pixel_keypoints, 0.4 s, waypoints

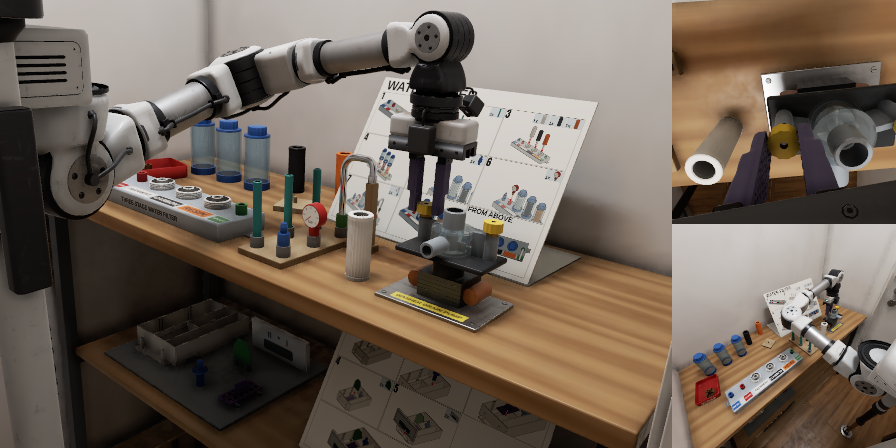R 127 -28 885, -5 95 31, 83 21 -52, 24. Base. Camera 365, 5 -95 -31

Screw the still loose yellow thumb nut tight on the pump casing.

R596341500586463506591474495 B500500500
